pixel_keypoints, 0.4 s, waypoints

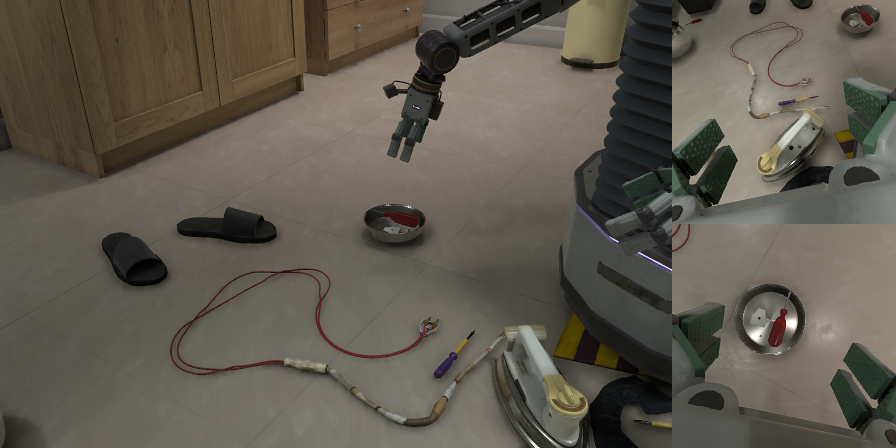R 157 -173 1412, -24 80 55, 33 -46 82, 112. L 387 -7 830, -64 38 67, 51 -43 74, 112. Camera 756, -2 -87 -49

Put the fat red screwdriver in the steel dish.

done
